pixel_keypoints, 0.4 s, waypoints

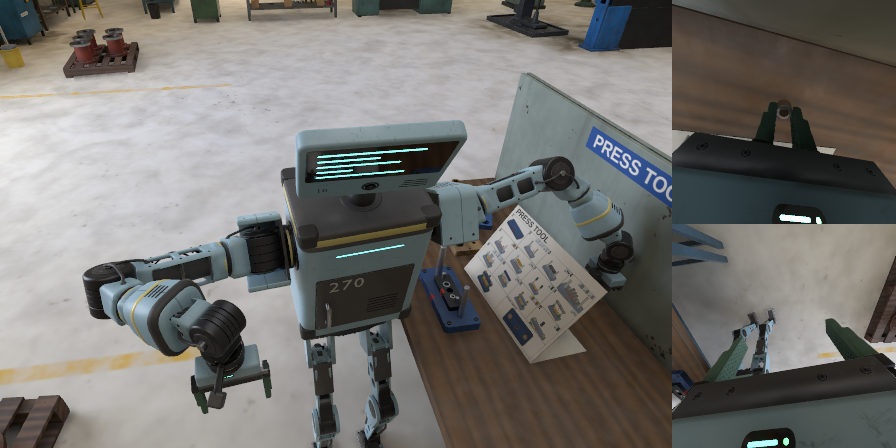R -194 339 836, 1 80 60, -96 16 -21, 110. L 834 230 1388, 0 80 60, 16 59 -79, 20. Base. Camera 1087, 0 -80 -60

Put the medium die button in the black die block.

R391701500 L788507431774557440770551430 B500500500
